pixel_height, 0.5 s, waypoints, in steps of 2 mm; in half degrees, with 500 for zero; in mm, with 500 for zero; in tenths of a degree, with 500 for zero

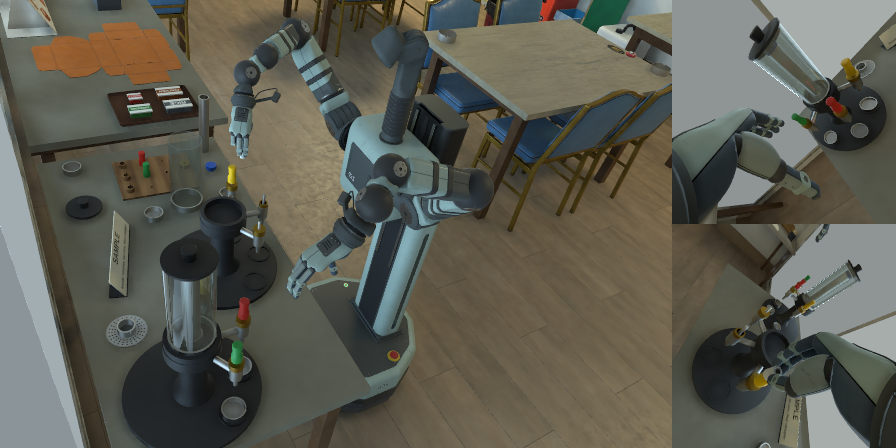R -117 876 1233, 0 100 0, -2 0 -100, 8, tips 12 30 104, 20 51 105, 5 50 106, -8 36 47. L 80 799 724, 0 100 1, 85 0 53, 81, tips 13 10 103, 18 -89 104, 3 -89 105, -11 -90 102. Base. Camera 1939, 10 66 74, 99 -16 0

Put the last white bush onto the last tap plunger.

R264179515499500500492t500510497i500496499m500494498r500500500 L312278570500500500500 B500500500
